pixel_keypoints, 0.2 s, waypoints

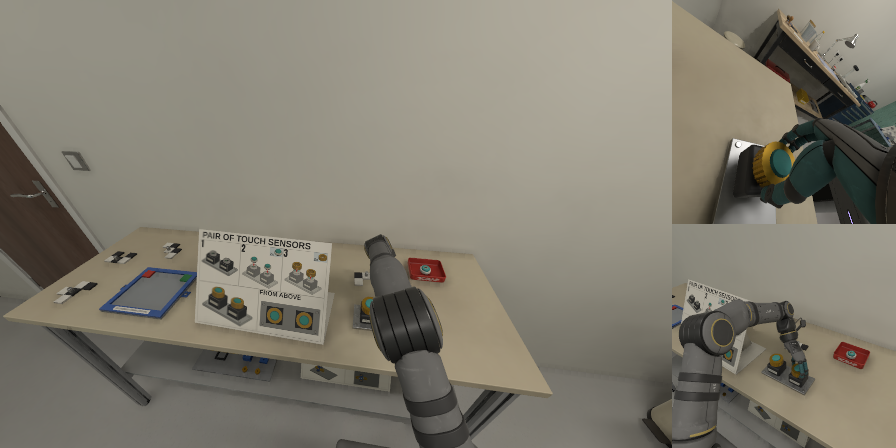R 206 257 682, 0 83 55, 75 36 -55, 51, tips 8 7 104, 21 70 105, 4 70 106. Base. Camera 661, 0 -84 -55

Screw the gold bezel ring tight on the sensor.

R573580494554613494579632495t500496500i500504500m500505500 B500500500
